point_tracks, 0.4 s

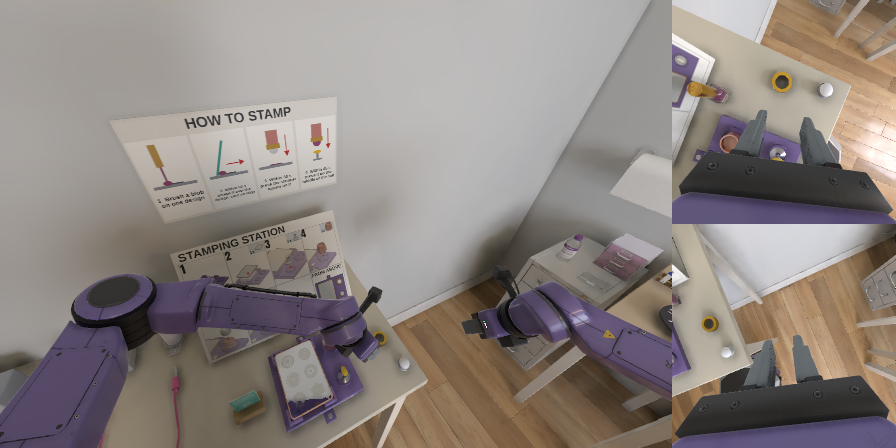R 324 237 582, -9 47 88, 98 -13 17, 27. L 70 287 600, 30 57 76, 62 49 -61, 47. Base. Camera 1465, 0 -78 -62
0: (510.8, 317.8, 0.477)
1: (465.3, 326.9, 0.578)
2: (483.0, 322.8, 0.587)
10: (351.4, 330.6, 0.509)
11: (374.1, 354.2, 0.580)
12: (354.6, 332.1, 0.621)
base: (0.000, 0.000, 0.000)

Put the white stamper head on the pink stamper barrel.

0: (511.9, 318.0, 0.477)
1: (466.2, 327.2, 0.578)
2: (483.9, 323.1, 0.586)
10: (389.0, 340.1, 0.506)
11: (407.6, 368.6, 0.568)
12: (389.9, 342.0, 0.615)
